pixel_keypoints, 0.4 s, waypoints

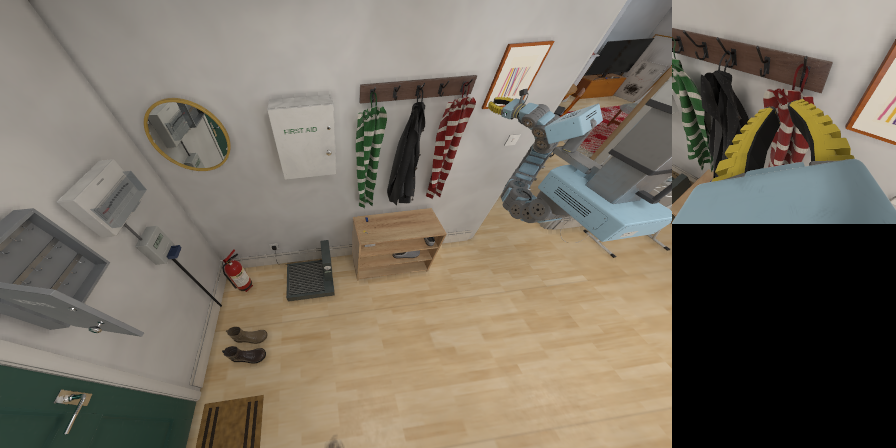R 822 -638 1197, -45 -63 64, 79 -61 -4, 16. Base. Camera 2142, -4 -67 -74

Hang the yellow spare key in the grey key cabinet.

R676328500653320500656315500 B502581488
